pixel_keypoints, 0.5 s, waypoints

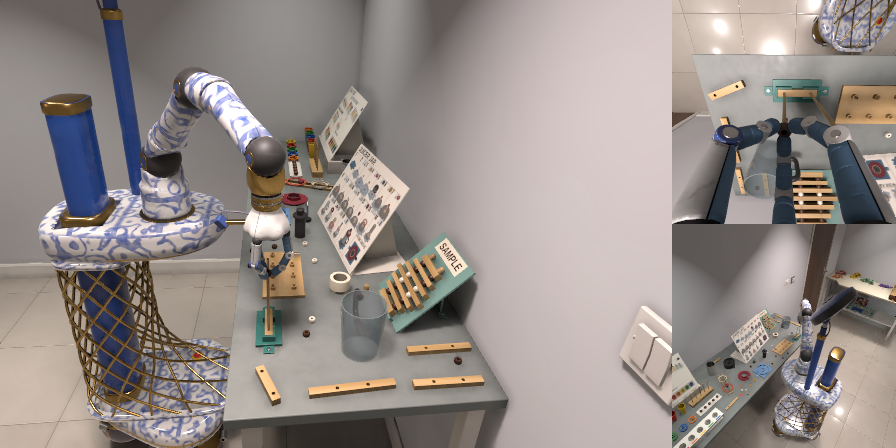R -146 98 931, -6 89 45, 37 -40 84, 12, tips 0 -14 146, 12 7 146, -12 7 146. Base. Camera 701, 5 -89 -45

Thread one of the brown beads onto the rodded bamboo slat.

R431521523429598528434591516t500507497i490494495m510495495 B500500500
